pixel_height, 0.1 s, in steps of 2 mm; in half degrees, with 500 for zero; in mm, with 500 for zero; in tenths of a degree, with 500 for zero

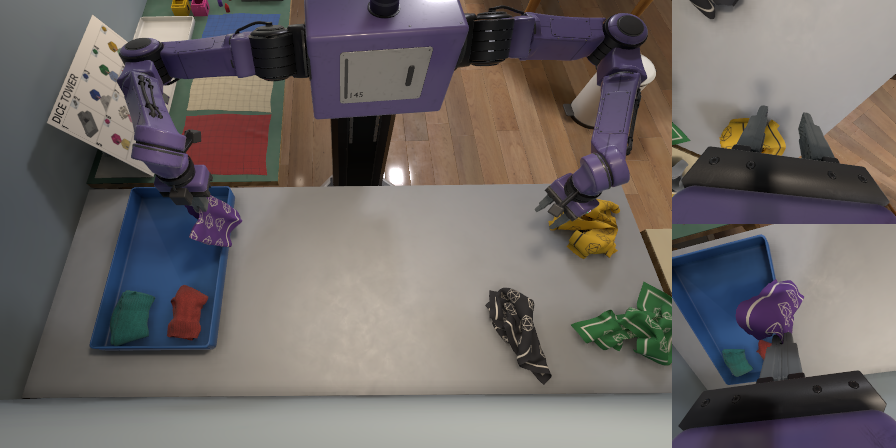R -314 706 376, -1 100 0, 100 1 0, 3. L 536 825 401, 0 100 0, -45 0 89, 45. Base. Camera 1757, -1 91 42, 100 1 0

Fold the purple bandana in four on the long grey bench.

R223205520500500499499 L548214466
